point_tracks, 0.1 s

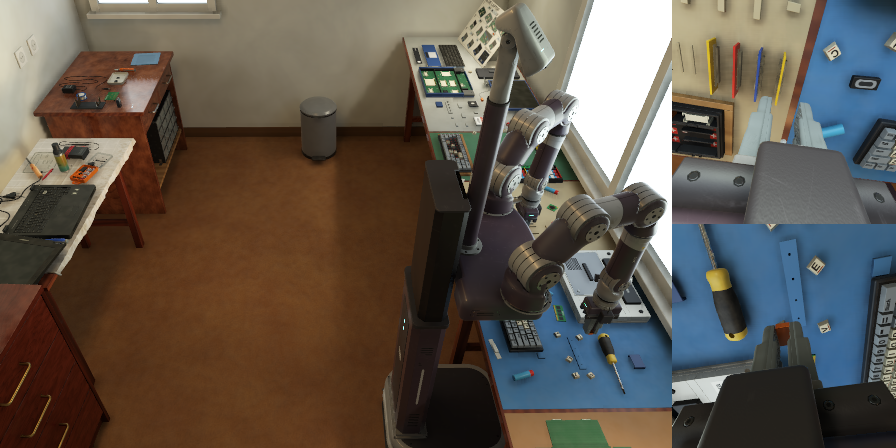R 771 316 1658, 0 75 66, -100 1 -2, 13. L 675 20 2000, -1 75 66, 2 66 -75, 25. Base. Camera 1435, 0 -75 -66
0: (602.6, 301.4, 1.578)
1: (595.0, 327.3, 1.658)
2: (584.3, 327.4, 1.658)
10: (527.6, 202.9, 1.921)
11: (521.4, 232.6, 1.983)
12: (517.9, 224.3, 2.017)
base: (0.000, 0.000, 0.000)

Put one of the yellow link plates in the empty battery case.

0: (602.7, 301.4, 1.579)
1: (593.0, 327.3, 1.658)
2: (586.4, 327.4, 1.658)
10: (527.2, 203.6, 1.925)
11: (520.9, 233.2, 1.987)
12: (517.5, 224.9, 2.021)
